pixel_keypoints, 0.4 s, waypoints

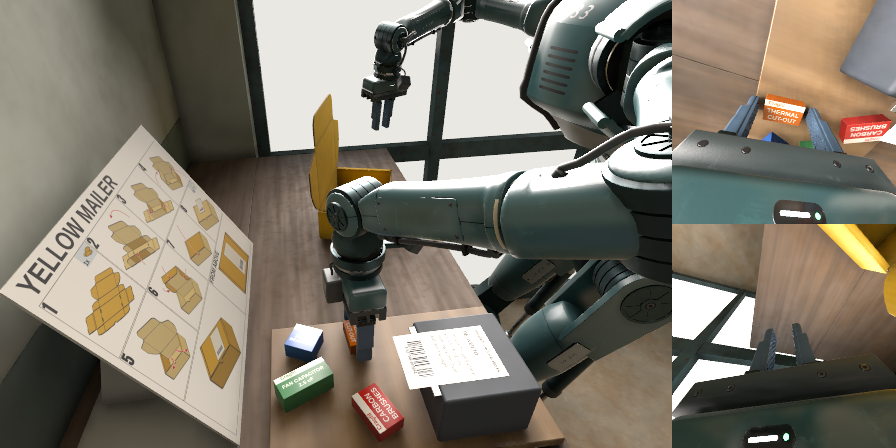R 116 -261 1055, -4 80 60, -82 32 -48, 24. L 31 157 590, 2 85 53, 20 51 -83, 66. Base. Camera 1296, -3 -85 -53

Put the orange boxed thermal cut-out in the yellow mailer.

R549279500 L521562500527691506514631495 B500500500
